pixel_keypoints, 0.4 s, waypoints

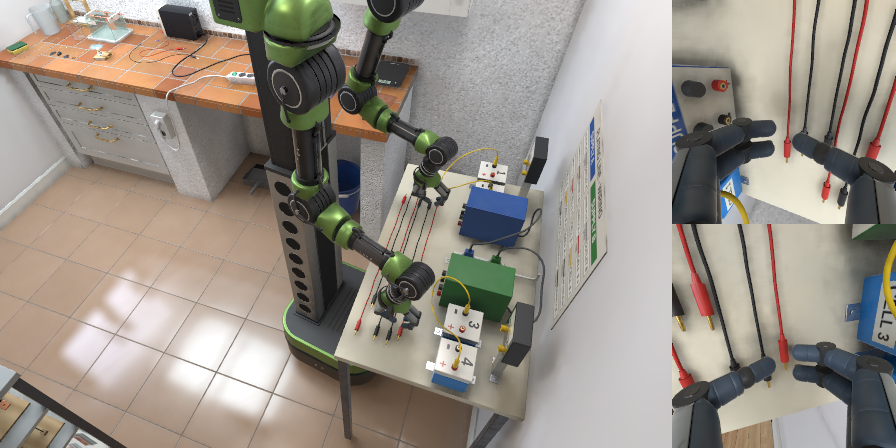R 184 285 1253, 23 68 69, 91 11 -41, 15, tips 0 -17 130, 12 16 130, -12 15 130. L 339 -74 1516, 33 69 65, -85 -8 51, 16, tips 0 17 130, 12 -16 131, -12 -16 131. Base. Camera 1180, -4 -65 -76

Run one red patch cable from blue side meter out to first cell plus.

R561616505556648507570653506t500500500i500499500m500501500 L589430501592470499598469503t500501500i500500500m500500500 B500500500
